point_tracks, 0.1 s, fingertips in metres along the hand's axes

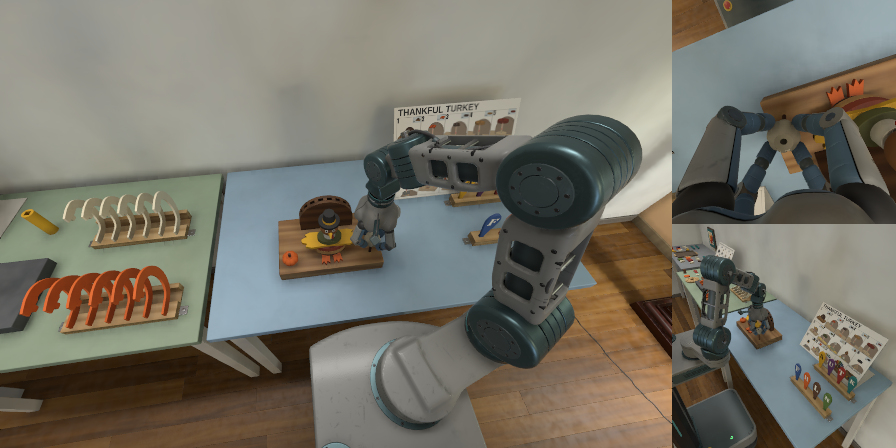R 99 37 747, 0 59 81, -57 -67 48, 38, tips 0 -29 157, 27 0 157, 0 28 157, -27 0 157. Base. Head -7 54. Camera 742, 0 -59 -81
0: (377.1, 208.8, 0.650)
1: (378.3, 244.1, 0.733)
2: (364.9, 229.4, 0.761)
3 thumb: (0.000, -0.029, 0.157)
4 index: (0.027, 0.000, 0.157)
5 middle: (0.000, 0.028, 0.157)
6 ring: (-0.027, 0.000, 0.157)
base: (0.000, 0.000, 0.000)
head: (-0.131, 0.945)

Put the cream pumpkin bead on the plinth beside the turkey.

0: (376.2, 211.3, 0.656)
1: (375.8, 244.1, 0.742)
2: (365.8, 233.2, 0.763)
3 thumb: (0.000, -0.021, 0.154)
4 index: (0.012, 0.000, 0.151)
5 middle: (0.000, 0.013, 0.151)
6 ring: (-0.012, 0.000, 0.151)
